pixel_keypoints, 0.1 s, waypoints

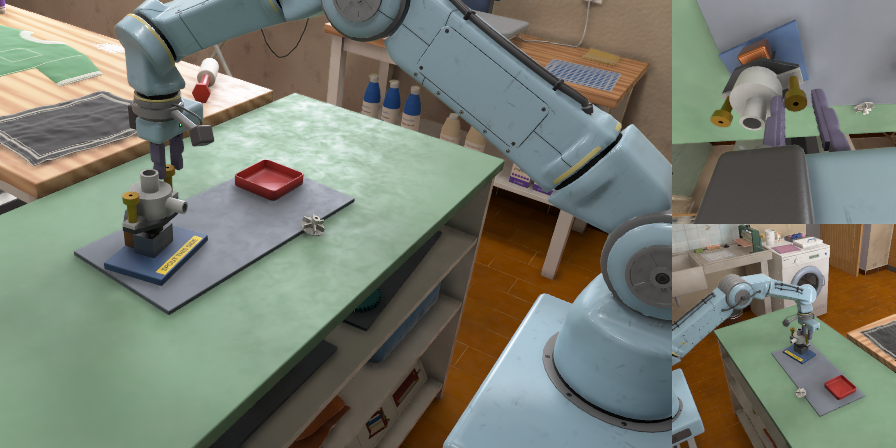R -257 -82 957, -8 85 52, 45 -43 78, 28. Base. Camera 586, 9 -85 -52

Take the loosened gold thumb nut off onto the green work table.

R319299504309420509339410498 B500500500
